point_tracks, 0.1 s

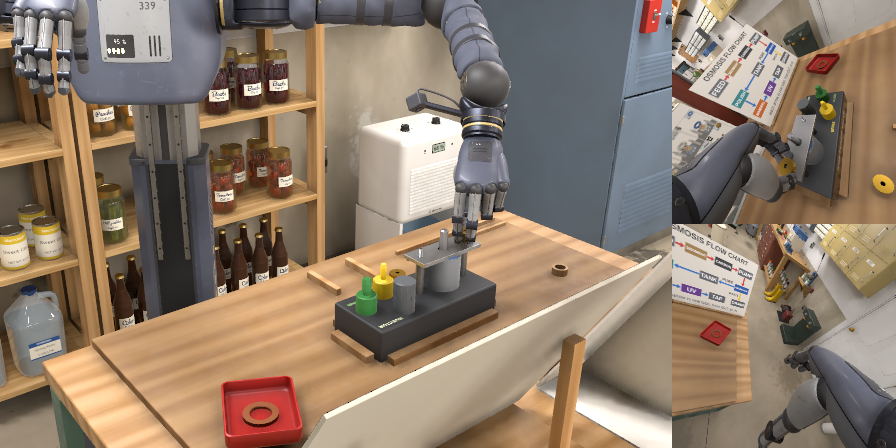R -340 -192 996, 0 92 40, 4 40 -92, 96, tips 15 -12 123, 21 106 124, 4 106 125, -13 107 122, -28 104 102. L 192 9 1153, -1 92 40, 16 -39 91, 18, tips 15 -29 124, 24 -62 126, 6 -63 126, -10 -43 56, -22 -41 51. Base. Camera 1445, 0 -92 -40
0: (57.2, -23.6, 0.948)
1: (82.0, 64.2, 1.049)
2: (57.3, 84.4, 0.943)
3: (0.015, -0.012, 0.123)
4: (0.021, 0.106, 0.124)
5: (0.004, 0.106, 0.125)
6: (-0.013, 0.107, 0.122)
7: (-0.028, 0.104, 0.102)
10: (470.1, 152.2, 1.106)
11: (464.0, 224.1, 1.170)
12: (463.8, 234.3, 1.136)
13: (0.015, -0.029, 0.124)
14: (0.024, -0.062, 0.126)
15: (0.006, -0.063, 0.126)
16: (-0.010, -0.043, 0.056)
17: (-0.022, -0.041, 0.051)
base: (0.000, 0.000, 0.000)

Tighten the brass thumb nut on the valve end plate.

0: (57.3, -23.7, 0.948)
1: (82.0, 64.2, 1.049)
2: (57.3, 84.3, 0.943)
10: (469.9, 152.5, 1.105)
11: (463.0, 223.7, 1.172)
12: (465.2, 235.0, 1.134)
13: (0.015, -0.027, 0.124)
14: (0.023, -0.064, 0.126)
15: (0.006, -0.065, 0.126)
16: (-0.010, -0.041, 0.056)
17: (-0.021, -0.041, 0.051)
